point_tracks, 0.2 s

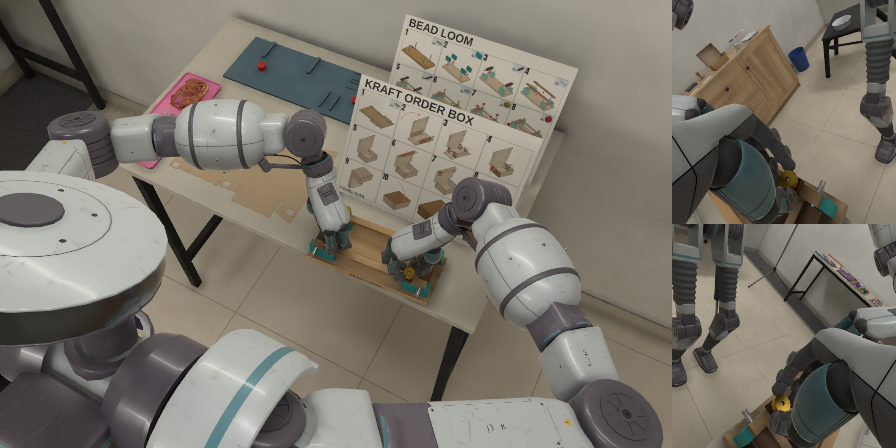R 159 97 1308, 4 52 85, -100 3 3, 16, tips 23 41 153, 35 79 155, 8 75 153. L -13 30 1359, 5 53 85, -48 -73 48, 14, tips 21 -41 152, 34 -81 155, 8 -70 152. Base. Camera 2068, -5 -53 -85
0: (414.1, 240.3, 1.206)
1: (418.9, 268.5, 1.307)
2: (401.8, 268.9, 1.308)
3: (0.023, 0.041, 0.153)
4: (0.035, 0.079, 0.155)
5: (0.008, 0.075, 0.153)
10: (325.7, 206.7, 1.257)
11: (325.2, 231.0, 1.367)
12: (332.6, 242.6, 1.350)
13: (0.021, -0.041, 0.152)
14: (0.034, -0.081, 0.155)
15: (0.008, -0.070, 0.152)
base: (0.000, 0.000, 0.000)

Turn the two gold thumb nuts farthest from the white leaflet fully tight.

0: (414.3, 240.3, 1.205)
1: (419.3, 268.5, 1.307)
2: (401.8, 268.9, 1.308)
3: (0.022, 0.040, 0.153)
4: (0.034, 0.079, 0.155)
5: (0.008, 0.076, 0.154)
10: (325.6, 207.1, 1.257)
11: (325.0, 231.1, 1.367)
12: (332.7, 243.2, 1.350)
13: (0.022, -0.040, 0.152)
14: (0.034, -0.082, 0.155)
15: (0.008, -0.071, 0.152)
